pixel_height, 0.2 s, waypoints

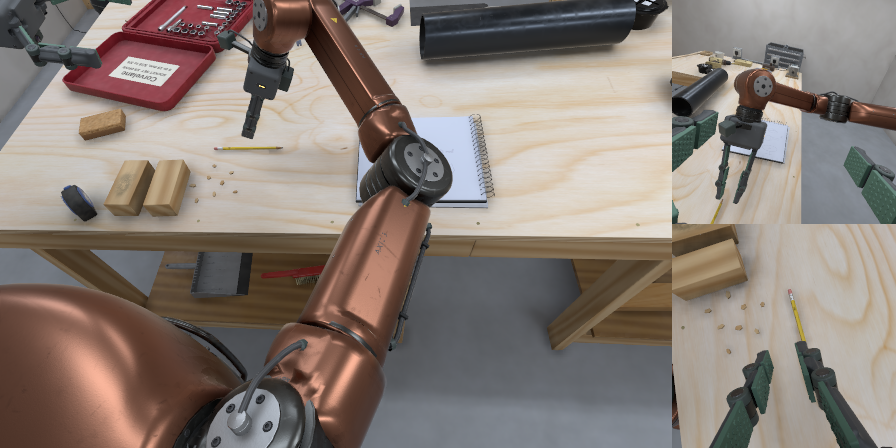R -241 572 656, -44 89 7, 8 -4 100, 30. L -360 294 573, 97 23 -2, -4 7 -100, 138. Camera 689, -8 83 55, 100 10 0

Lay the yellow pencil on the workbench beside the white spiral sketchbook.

R245124083501500500500 L114025395
